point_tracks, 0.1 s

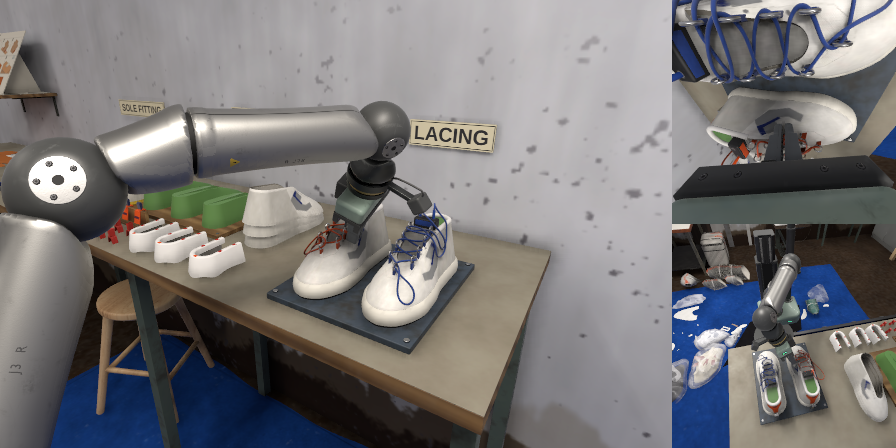R 33 18 707, -12 63 76, -51 62 -60, 3. Base. Camera 374, 0 -93 -36
0: (366.1, 184.8, 0.615)
1: (356.7, 229.0, 0.714)
2: (350.4, 237.1, 0.700)
base: (0.000, 0.000, 0.000)

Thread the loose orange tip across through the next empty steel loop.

0: (370.2, 185.3, 0.612)
1: (359.9, 230.2, 0.710)
2: (354.3, 237.5, 0.698)
